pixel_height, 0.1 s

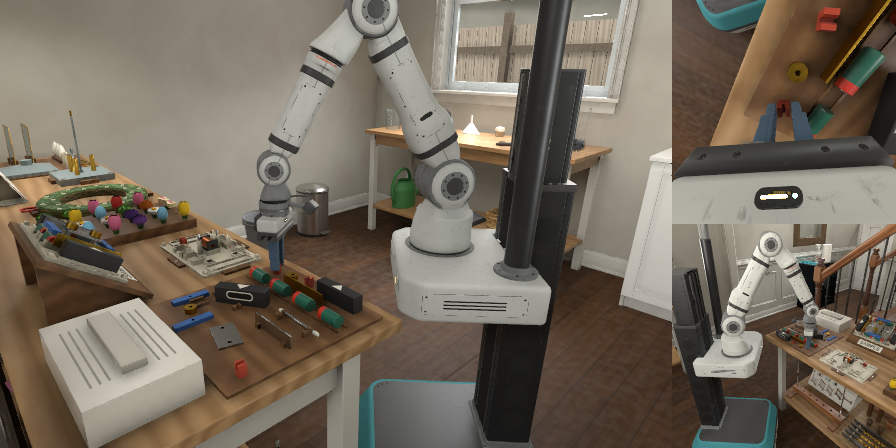R -134 432 957, 0 100 0, -22 0 -98, 19. Base. Camera 459, 0 33 94, 100 0 0

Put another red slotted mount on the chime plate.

R276262028500500500481 B500500500
